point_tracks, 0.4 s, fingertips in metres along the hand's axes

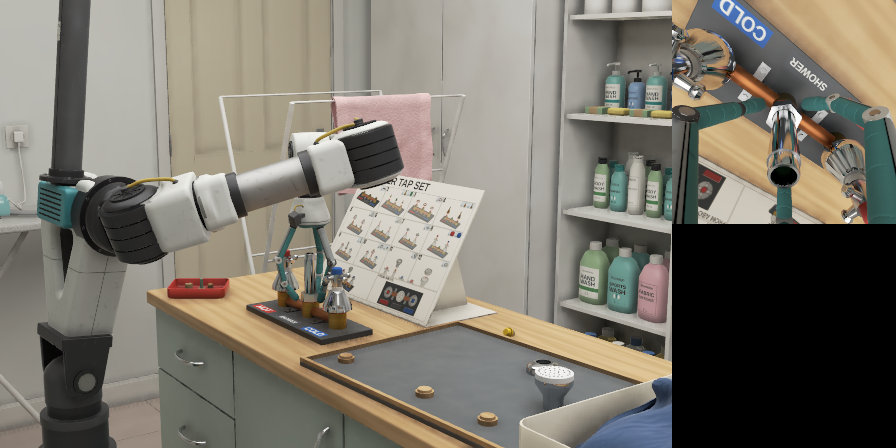R -52 143 1928, 1 98 19, -66 -13 74, 47, tips 0 -31 200, 26 14 200, -26 16 200. Base. Camera 1430, -1 -98 -18
0: (308.6, 235.4, 1.906)
1: (320.1, 296.2, 1.903)
2: (299.0, 290.0, 1.953)
3 thumb: (0.000, -0.031, 0.200)
4 index: (0.026, 0.014, 0.200)
5 middle: (-0.026, 0.016, 0.200)
base: (0.000, 0.000, 0.000)

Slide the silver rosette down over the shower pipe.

0: (308.3, 220.2, 1.900)
1: (319.9, 281.2, 1.897)
2: (298.7, 275.3, 1.947)
5 middle: (-0.025, 0.015, 0.200)
